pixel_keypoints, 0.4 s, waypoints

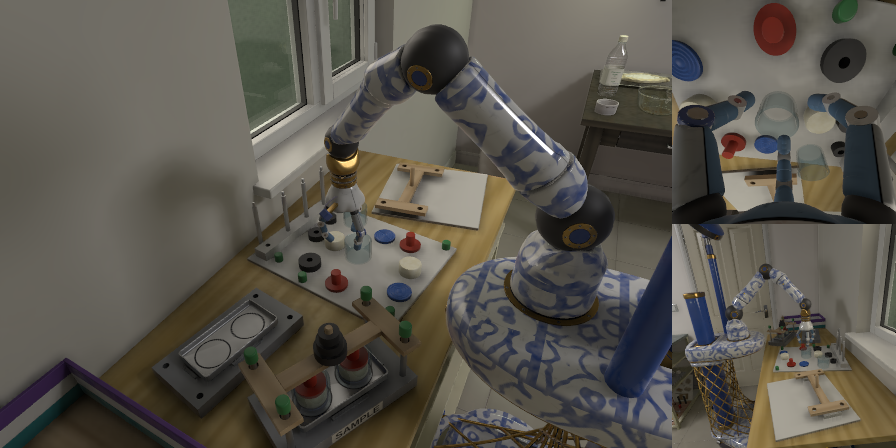R 27 29 1078, 6 82 57, -52 -46 72, 65, tips 0 -45 147, 33 19 147, -34 20 146. Base. Camera 744, -5 -82 -58

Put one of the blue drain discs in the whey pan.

R543435572551509566535483570t500502500i503502500m497501500 B500500500
